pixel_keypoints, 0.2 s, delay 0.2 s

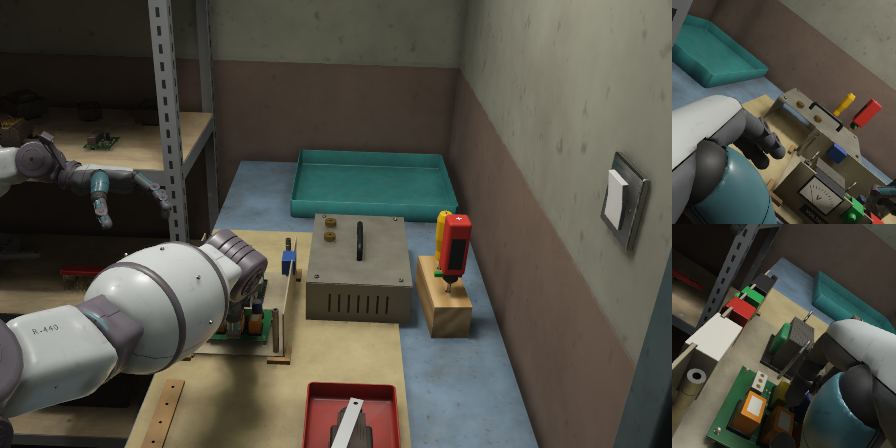R -172 168 1194, -2 80 59, 6 -59 80, 17, tips 24 31 134, 26 82 136, 9 54 82. L -412 -21 1370, 54 70 -47, -80 25 -55, 105, tips 21 5 153, 30 -121 155, 6 -121 154. Base. Camera 1549, 3 -89 -45

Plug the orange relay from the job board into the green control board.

R400554502403641501404627494t500507500i501490500m500500511 L278426500t500500500m500500500 B500500500
